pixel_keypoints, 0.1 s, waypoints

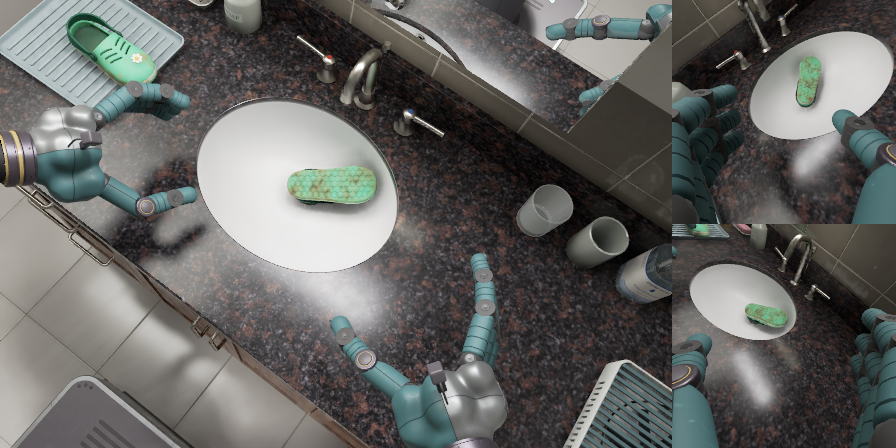R 121 129 895, -19 -70 69, 94 -33 -8, 202, tips 0 -119 232, 37 116 235, 0 116 235, -37 116 235. L -287 -132 1016, 76 -14 63, 18 98 -1, 130, tips 0 84 232, 37 -74 235, 0 -74 235, -37 -74 235. Camera 1911, 9 -35 -93

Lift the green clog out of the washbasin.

R599722500509655500642587500 L290391497362446504349330502t500492500i500502500m500502500r500502500
